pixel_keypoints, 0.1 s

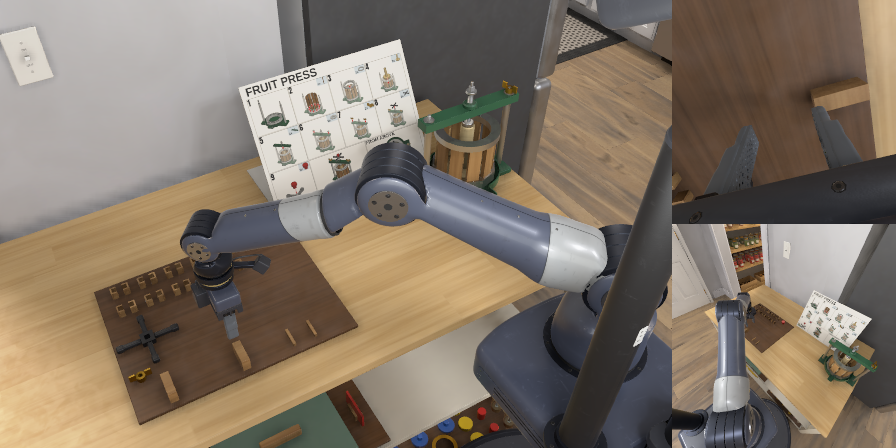R -206 182 1247, 4 73 69, 47 59 -66, 51. Base. Camera 1041, -4 -73 -68

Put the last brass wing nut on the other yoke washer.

R380579500384624500397662500 B500529501
